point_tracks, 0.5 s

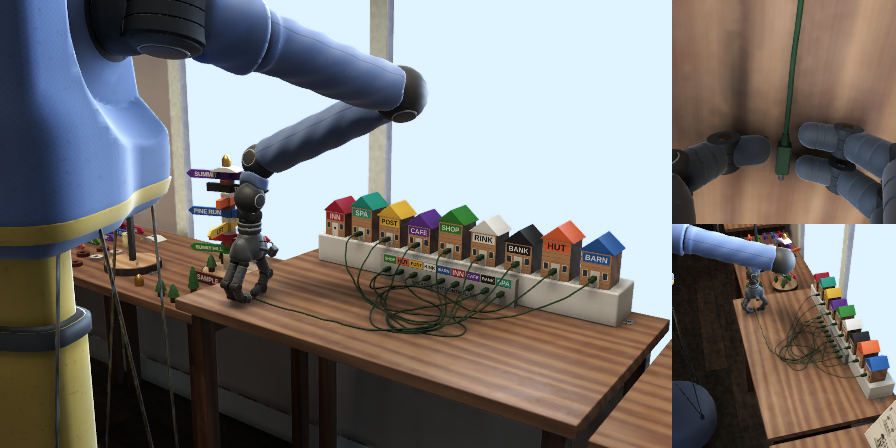R -223 191 1878, -4 96 26, -58 19 -79, 20, tips 0 -22 159, 15 21 160, -15 21 160. Base. Camera 649, 0 -97 -25
0: (248.4, 252.7, 1.847)
1: (253.2, 295.2, 1.894)
2: (242.8, 299.4, 1.862)
3: (0.000, -0.022, 0.159)
4: (0.015, 0.021, 0.160)
5: (-0.015, 0.021, 0.160)
base: (0.000, 0.000, 0.000)

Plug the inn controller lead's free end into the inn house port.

0: (247.4, 252.1, 1.845)
1: (251.7, 295.2, 1.889)
2: (243.6, 298.5, 1.865)
3: (0.000, -0.018, 0.158)
4: (0.015, 0.016, 0.160)
5: (-0.015, 0.016, 0.160)
